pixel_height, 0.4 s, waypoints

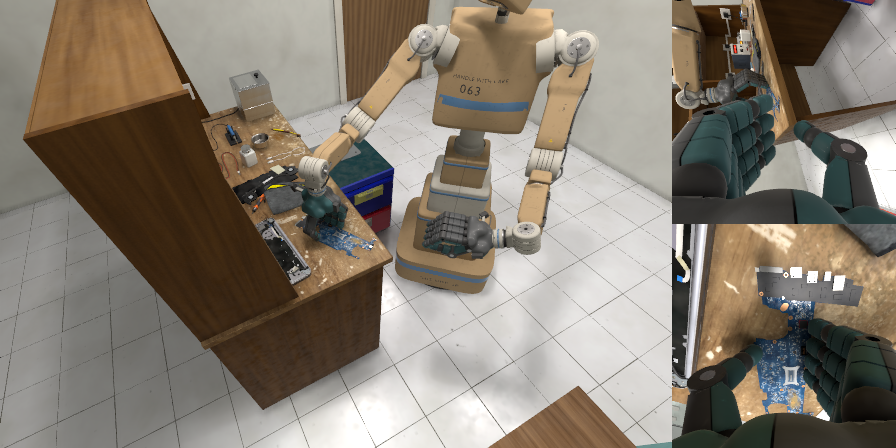R -111 925 823, 2 100 1, 58 -2 82, 64, tips 0 -46 180, 43 44 184, 14 44 184, -14 44 184, -43 44 184. L 257 896 718, -89 34 31, 32 94 -11, 28, tips 0 28 180, 43 -25 183, 14 -25 183, -14 -25 183, -43 -25 183. Camera 953, -5 74 67, 100 7 0

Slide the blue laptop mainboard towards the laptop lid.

R323225033500500500538t500480500i500517500m500518500r500518500l500517500 L433239057500500500501t500500500i500500500m500500500r500500500l500500500
